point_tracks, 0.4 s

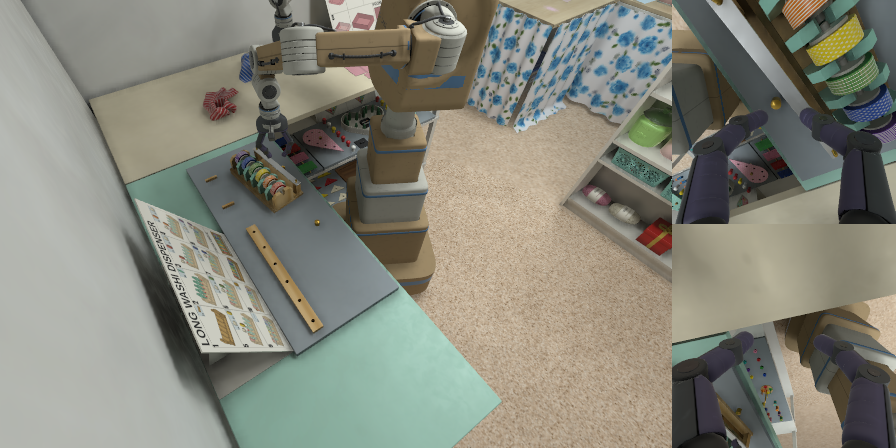R -174 -585 1309, 0 61 79, 95 -26 19, 57, tips 0 -37 146, 0 37 146. L -191 -227 1137, -1 62 79, -99 11 -10, 30, tips 0 23 146, 0 -23 147. Base. Camera 1675, 0 -61 -80
0: (284.1, 31.5, 1.213)
1: (277.7, 67.0, 1.301)
2: (298.1, 63.4, 1.316)
3: (0.000, -0.037, 0.146)
4: (0.000, 0.037, 0.146)
10: (270.7, 121.0, 1.042)
11: (267.7, 153.2, 1.134)
12: (283.3, 151.8, 1.139)
13: (0.000, 0.023, 0.146)
14: (0.000, -0.023, 0.147)
base: (0.000, 0.000, 0.000)

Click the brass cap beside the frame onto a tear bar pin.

0: (284.2, 31.5, 1.213)
1: (277.7, 67.0, 1.301)
2: (298.2, 63.4, 1.316)
10: (273.0, 118.0, 1.048)
11: (271.0, 147.3, 1.149)
12: (284.7, 151.5, 1.137)
